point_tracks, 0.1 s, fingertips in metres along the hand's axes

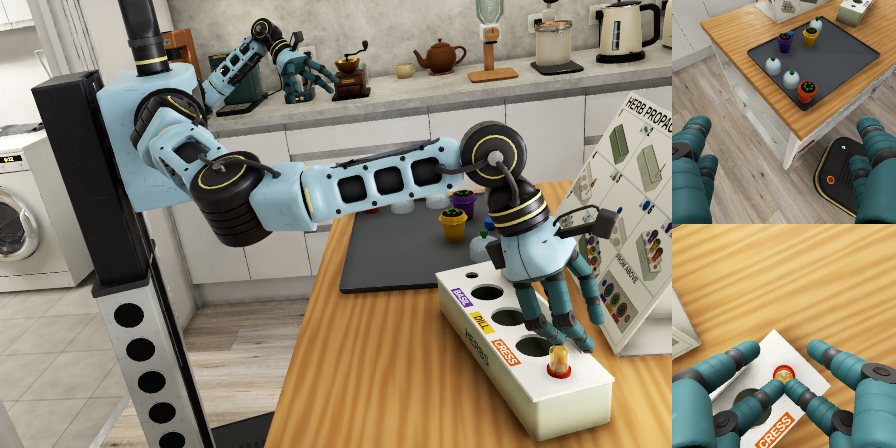R 267 118 633, 46 88 14, -56 40 -73, 36, tips 19 -26 131, 19 26 131, -19 8 130, -19 -7 130. L -59 -355 1480, 59 75 -28, -72 34 -61, 112, tips 19 66 131, 19 -66 131, -19 -66 131, -19 66 131. Camera 1385, -15 -91 -39
0: (528.8, 234.3, 0.617)
1: (578.5, 314.7, 0.654)
2: (566.0, 341.6, 0.613)
3 thumb: (0.019, -0.026, 0.131)
4 index: (0.019, 0.026, 0.131)
5 middle: (-0.019, 0.008, 0.130)
6 ring: (-0.019, -0.007, 0.130)
10: (286.7, 57.5, 1.514)
11: (293.5, 93.1, 1.440)
12: (330.8, 83.4, 1.520)
13 thumb: (0.019, 0.066, 0.131)
14 index: (0.019, -0.066, 0.131)
15 middle: (-0.019, -0.066, 0.131)
16 ring: (-0.019, 0.066, 0.131)

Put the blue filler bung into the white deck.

0: (528.7, 235.1, 0.616)
1: (578.3, 315.5, 0.654)
2: (566.1, 342.4, 0.613)
5 middle: (-0.019, 0.006, 0.129)
6 ring: (-0.019, -0.006, 0.130)
10: (286.7, 57.6, 1.514)
11: (293.5, 93.2, 1.440)
12: (330.8, 83.5, 1.520)
